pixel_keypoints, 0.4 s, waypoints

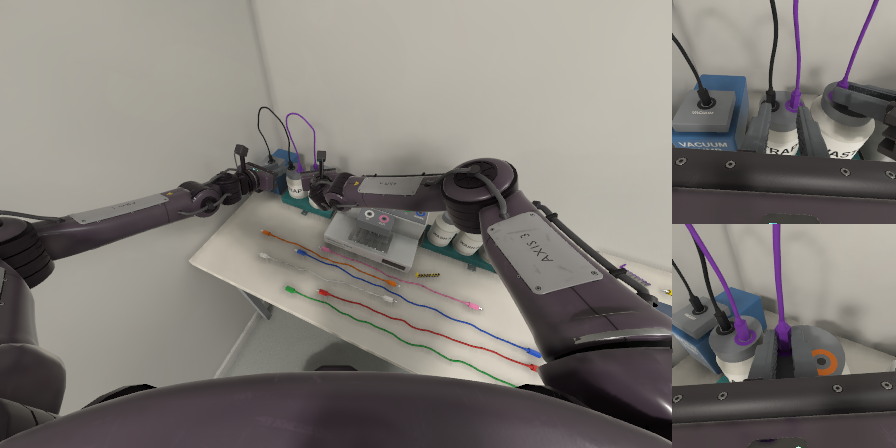R -69 -189 771, -18 -54 82, 98 -15 12, 14. L -186 -184 736, 46 -45 76, 87 38 -30, 26. Base. Head 0 52. Camera 672, 0 -61 -79

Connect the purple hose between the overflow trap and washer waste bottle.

R484436497472418497486415499 L416431499448418499437412499 B500500500
